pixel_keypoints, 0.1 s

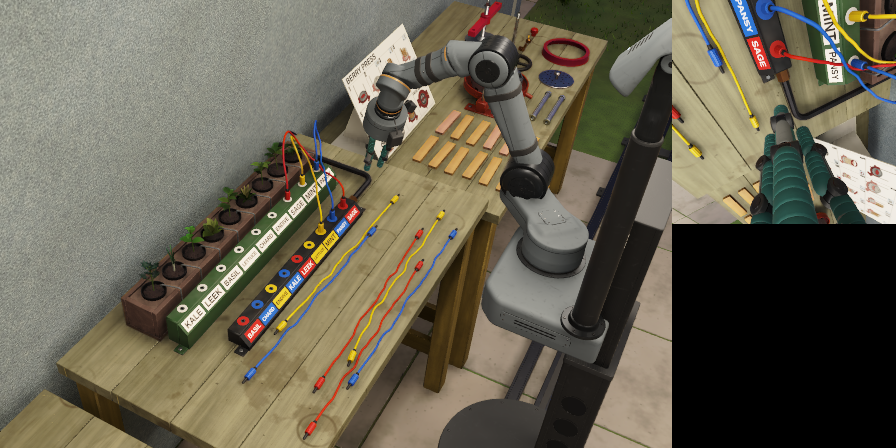R 94 -163 2074, -15 55 82, -98 -18 -6, 28. Base. Camera 1417, 3 -75 -66

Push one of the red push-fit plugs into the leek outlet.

R543382488550423490531424491 B500500500
